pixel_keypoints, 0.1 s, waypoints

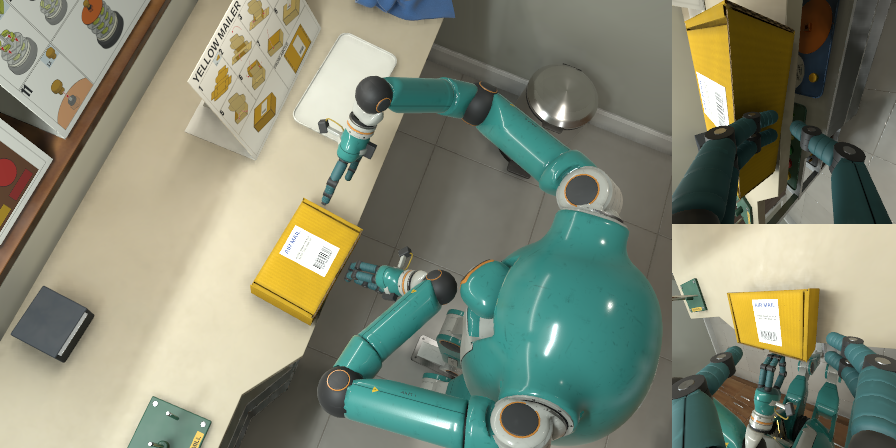R 0 -84 1491, -31 70 64, 35 -54 76, 93, tips 0 -55 146, 12 54 147, -12 54 147. L 46 122 1590, -71 -3 71, 60 50 62, 13, tips 0 15 146, 12 -15 147, -12 -15 146. Base. Camera 2390, 9 -33 -94

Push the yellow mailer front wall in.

R517375500491459502507422499t500501500i500500500m500500500 L546577501510575499504567502t500499500i500499501m500499501 B500500500
